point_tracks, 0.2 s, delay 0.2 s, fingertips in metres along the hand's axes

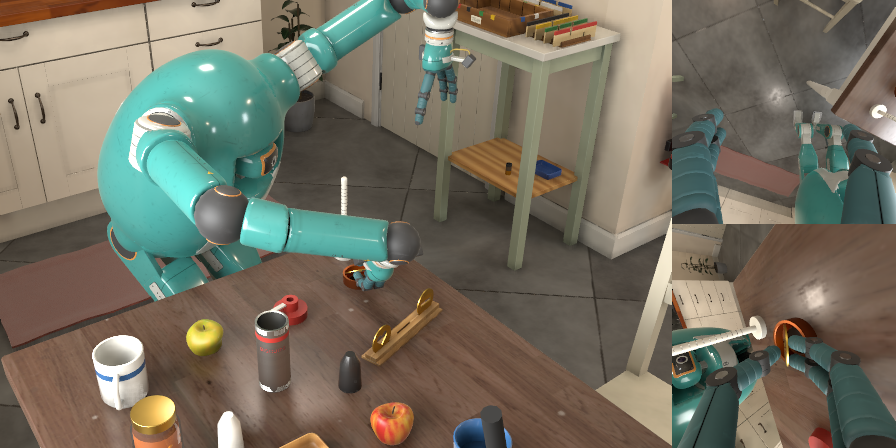R 52 86 1570, -24 23 94, 21 96 -18, 8, tips 0 -12 146, 12 13 147, -12 12 147. L 218 -260 1760, 0 86 51, -53 44 -73, 126, tips 0 75 145, 12 -74 147, -12 -74 147. Base. Camera 922, 0 -86 -51
0: (379.0, 254.9, 1.457)
1: (359.9, 259.7, 1.572)
2: (362.9, 273.3, 1.567)
3 thumb: (0.000, -0.012, 0.146)
4 index: (0.012, 0.013, 0.147)
5 middle: (-0.012, 0.012, 0.147)
10: (437.0, 52.7, 1.699)
11: (418.6, 116.6, 1.707)
12: (447.6, 94.7, 1.813)
13 thumb: (0.000, 0.075, 0.145)
14 index: (0.012, -0.074, 0.147)
15 middle: (-0.012, -0.074, 0.147)
base: (0.000, 0.000, 0.000)

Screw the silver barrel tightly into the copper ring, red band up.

0: (382.0, 251.7, 1.430)
1: (362.3, 256.7, 1.546)
2: (365.5, 270.7, 1.541)
3 thumb: (0.000, -0.012, 0.145)
5 middle: (-0.012, 0.013, 0.147)
